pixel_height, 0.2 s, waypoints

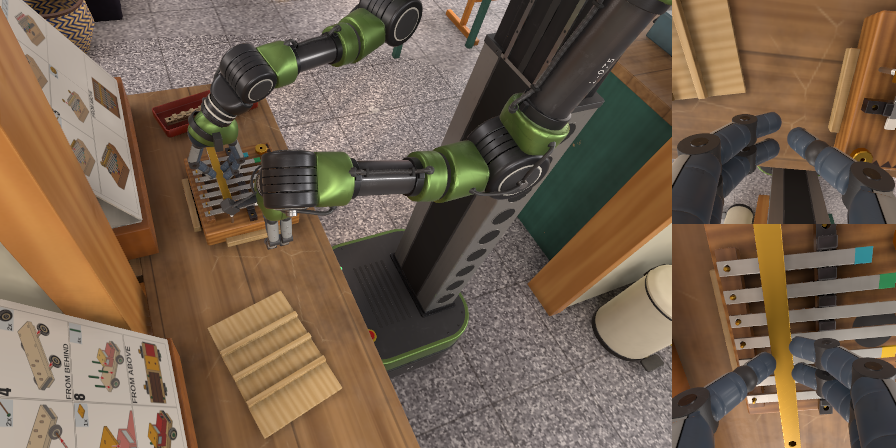R -157 709 625, 0 100 0, 93 0 38, 10, tips 0 -15 144, 12 13 146, -12 13 146. L -34 680 461, 0 100 0, -37 0 93, 5, tips 0 11 146, 12 -11 147, -12 -10 147. Base. Camera 808, 10 81 58, 99 -12 0

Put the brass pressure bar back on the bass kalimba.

R219172094500500500490t500515493i500485494m500487495 Lt500500500i500500500m500500501 B500500500
